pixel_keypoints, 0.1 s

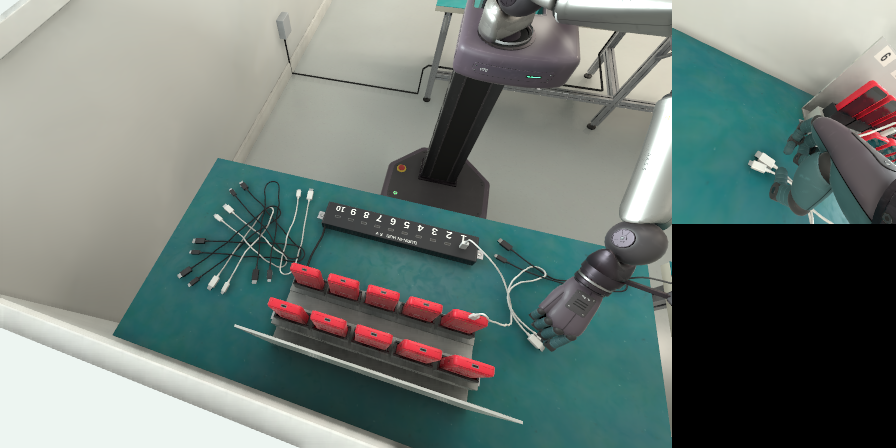R 445 222 644, 3 53 85, -66 65 -38, 10, tips 18 30 106, 18 65 108, 6 44 74, -10 40 66, -22 39 60. Base. Camera 754, -6 -45 -89

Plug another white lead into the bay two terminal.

R746632505710650503706662506t500500499i500500500m499500499r500500499l500500500 B500500500
